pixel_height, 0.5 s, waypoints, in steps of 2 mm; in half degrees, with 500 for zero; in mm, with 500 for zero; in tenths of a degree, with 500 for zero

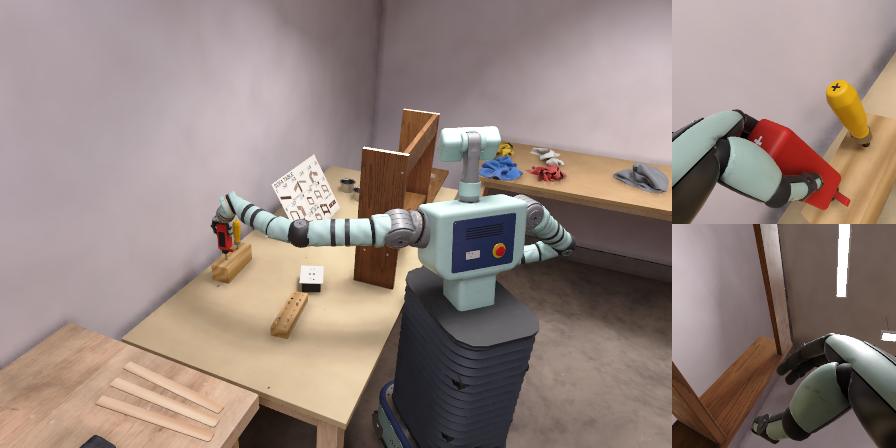R 532 909 1717, -49 10 87, -5 -99 9, 46, tips 12 10 104, 18 69 105, 3 68 105. L -385 883 1530, 5 99 10, 77 2 -64, 34, tips 26 -18 104, 15 -67 106, 3 -61 104. Base. Camera 1787, 2 47 88, 100 -4 0

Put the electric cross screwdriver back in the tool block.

R455224439500500500501t499500500i500501500m500500500 L223235449500500500485t497482495i500505500m501507498 B500500500
